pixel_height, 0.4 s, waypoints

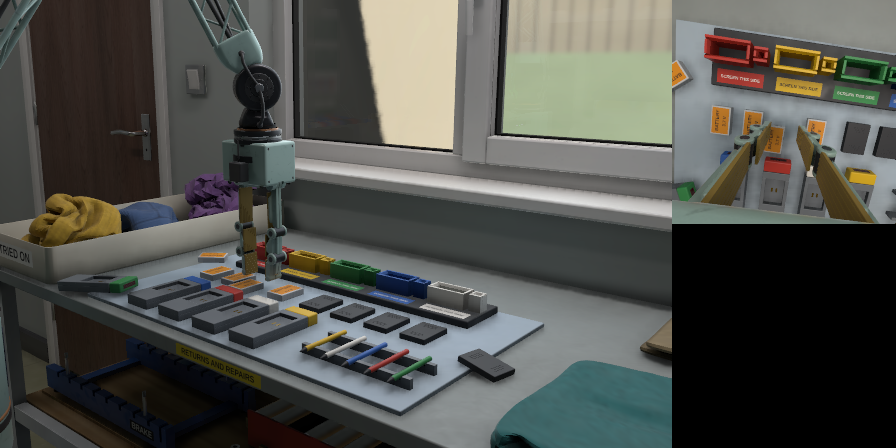R -145 381 1340, 0 100 0, 76 0 -65, 52. Base. Camera 439, 0 22 98, 100 0 0

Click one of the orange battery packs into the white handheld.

R253260062500461500520
